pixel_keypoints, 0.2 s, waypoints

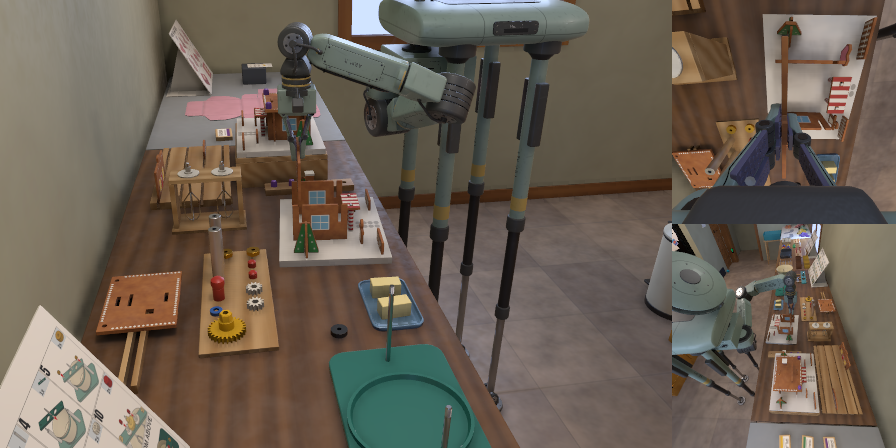R -87 -168 1379, -1 89 45, 100 -3 8, 5. Base. Camera 678, 1 -89 -45

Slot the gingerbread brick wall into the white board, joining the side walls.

R460317502458394501466393501 B500500500
